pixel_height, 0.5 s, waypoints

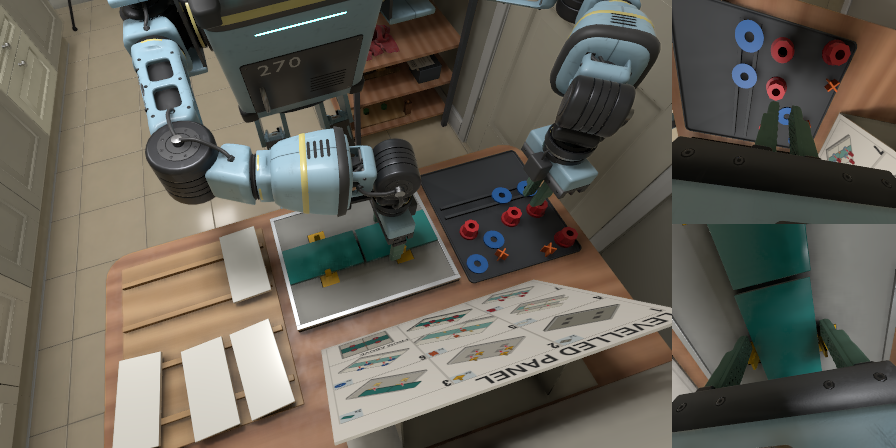R 53 668 357, -1 100 0, -29 0 96, 81. L 319 593 389, 0 100 -1, 29 -1 -96, 13. Base. Camera 701, -6 86 50, 100 7 0

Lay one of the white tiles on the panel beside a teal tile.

R366226072499524499504 L533194108500500500500 B500500500
